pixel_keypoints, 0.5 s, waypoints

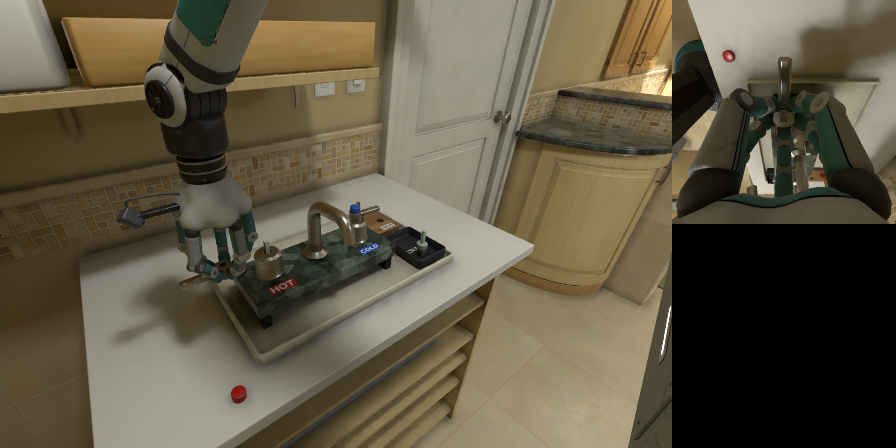R -172 65 516, 1 86 51, 31 -48 82, 20, tips 0 -21 146, 20 -6 147, 10 13 146, -9 13 146, -16 -6 147. Base. Camera 469, 0 -86 -51

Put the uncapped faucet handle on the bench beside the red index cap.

R349581480361681494372662471t500505497i488502494m492491493r507490494l512507492 B500500500
